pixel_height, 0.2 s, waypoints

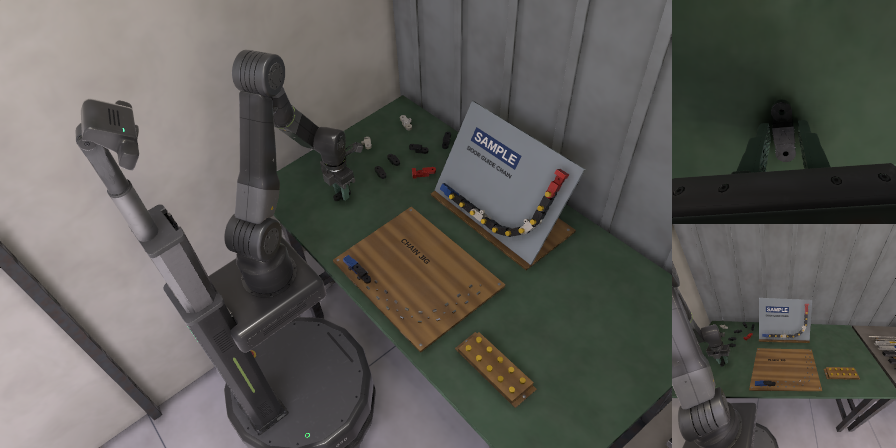R -190 1373 1295, 0 100 0, 64 0 -77, 30. Base. Camera 1393, -12 76 64, 99 15 0

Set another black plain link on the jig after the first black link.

R341192020501500501482 B500500500
